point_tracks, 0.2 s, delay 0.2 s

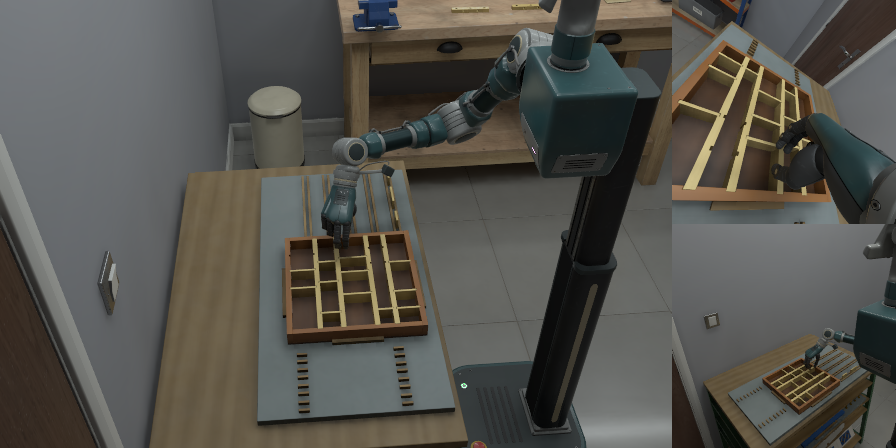R 21 39 1832, -1 78 63, -25 60 -76, 23, tips 15 28 125, 23 65 126, 6 66 125, -10 41 65, -22 40 58. Base. Camera 2147, -2 -75 -66
0: (344.3, 200.4, 1.757)
1: (345.5, 233.2, 1.848)
2: (341.5, 243.6, 1.816)
3: (0.015, 0.028, 0.125)
4: (0.023, 0.065, 0.126)
5: (0.006, 0.066, 0.125)
6: (-0.010, 0.041, 0.065)
7: (-0.022, 0.040, 0.058)
base: (0.000, 0.000, 0.000)

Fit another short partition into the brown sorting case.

0: (366.0, 187.2, 1.794)
1: (369.5, 220.5, 1.883)
2: (358.7, 228.4, 1.859)
3: (0.015, 0.029, 0.125)
6: (-0.010, 0.041, 0.066)
7: (-0.021, 0.039, 0.059)
